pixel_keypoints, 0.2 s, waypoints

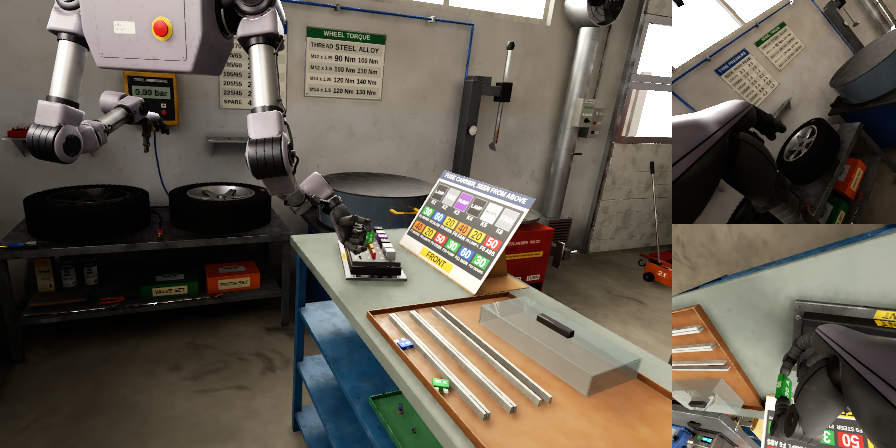R 96 39 1186, 86 22 -46, -6 93 35, 13, tips 13 26 108, 22 64 110, 5 45 63, -12 43 56, -28 41 51. L -636 -297 1519, -5 70 72, -27 68 -68, 96, tips 15 12 123, 26 -105 124, 5 -106 125, -16 -106 122, -40 -102 103. Base. Camera 508, 5 -95 -29

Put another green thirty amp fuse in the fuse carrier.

R492503503531510522530520514t502509497i499490496m500500500r500500500l500499501 L311329501311387500329360500 B500500500
